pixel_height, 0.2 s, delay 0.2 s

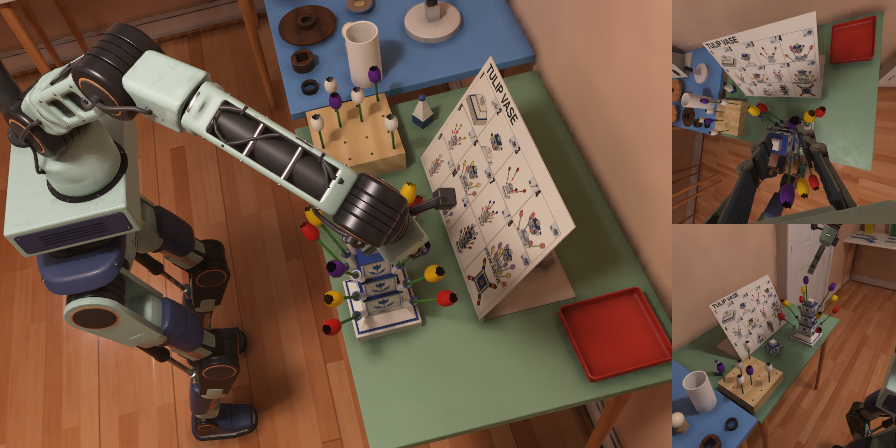R -13 912 596, 12 88 45, 52 33 -79, 43. Base. Camera 1212, -11 82 56, 99 13 0

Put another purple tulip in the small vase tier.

R377184322490490500495
